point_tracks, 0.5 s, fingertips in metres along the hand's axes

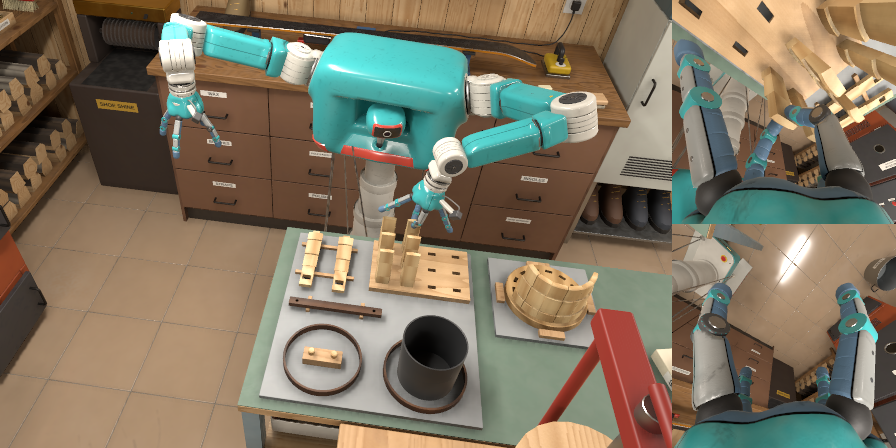R -357 -213 1320, -6 72 69, -96 -22 15, 126, tips 0 -73 123, 72 0 123, 0 72 123, -72 0 123. L 199 -6 1364, -28 68 68, -13 67 -73, 6, tips 0 10 122, 92 0 112, 0 -10 123, -91 0 113. Base. Camera 1060, 5 -73 -69
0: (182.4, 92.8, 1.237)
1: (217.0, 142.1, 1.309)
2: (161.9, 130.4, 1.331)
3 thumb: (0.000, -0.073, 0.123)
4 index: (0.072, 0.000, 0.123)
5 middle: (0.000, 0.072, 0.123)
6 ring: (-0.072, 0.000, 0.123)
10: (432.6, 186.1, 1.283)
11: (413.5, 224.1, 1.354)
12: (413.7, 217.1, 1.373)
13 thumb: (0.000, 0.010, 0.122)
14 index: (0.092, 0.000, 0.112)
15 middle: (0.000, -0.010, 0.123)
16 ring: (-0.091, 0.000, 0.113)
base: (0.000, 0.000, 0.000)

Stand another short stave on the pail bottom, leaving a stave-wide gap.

0: (182.4, 92.8, 1.236)
1: (217.0, 142.2, 1.309)
2: (161.9, 130.5, 1.330)
10: (441.8, 176.8, 1.256)
11: (421.7, 214.9, 1.331)
12: (422.2, 209.6, 1.345)
13 thumb: (0.000, -0.015, 0.103)
14 index: (0.083, 0.000, 0.119)
15 middle: (0.000, 0.024, 0.092)
16 ring: (-0.082, 0.000, 0.119)
